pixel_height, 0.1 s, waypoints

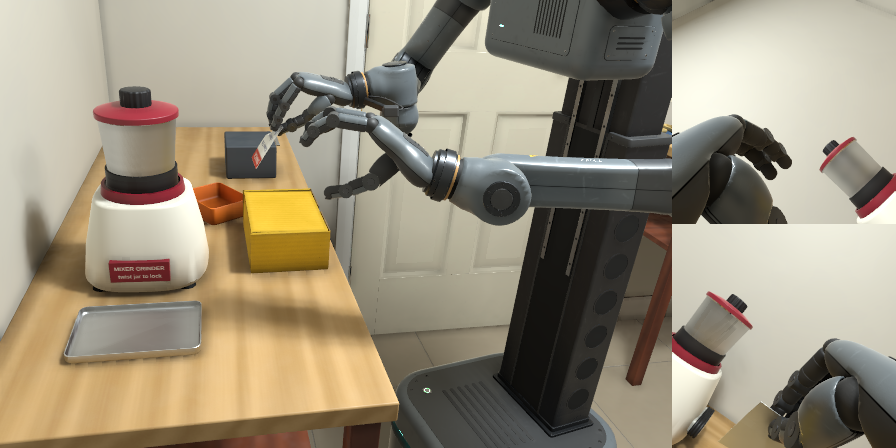R -84 273 996, -67 73 -13, -72 -68 -14, 0, tips 17 40 123, 24 51 125, 6 53 125, -13 47 121. L -2 246 721, -91 42 5, 41 90 -17, 60, tips 17 -9 124, 27 -85 125, 6 -85 125, -16 -85 121. Base. Camera 462, 2 42 91, 100 -5 0

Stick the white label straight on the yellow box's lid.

R279133182499499502501t501510497i499495498m500497499r500500500 L323163216500500500501t500500500i500501500m500500500r500500500 B500500500
